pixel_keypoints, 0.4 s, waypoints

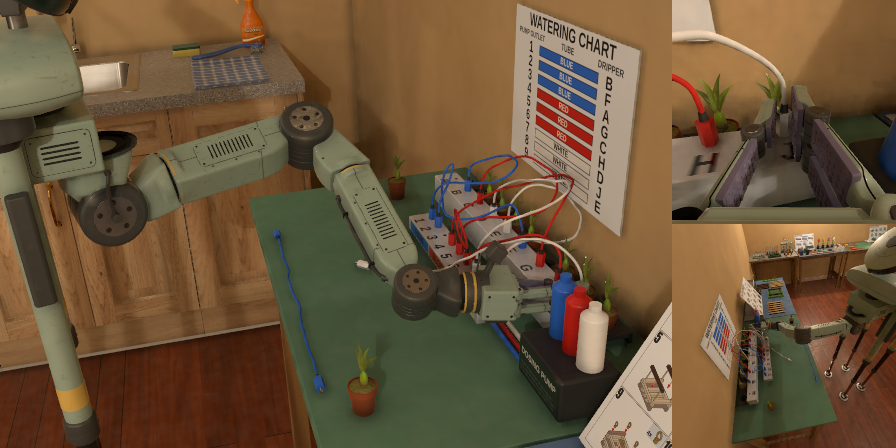R 366 105 1182, 100 0 0, 0 44 -90, 13. Base. Camera 720, -6 -90 -44

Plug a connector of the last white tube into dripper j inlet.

R657600500730588504738611495 B500500500
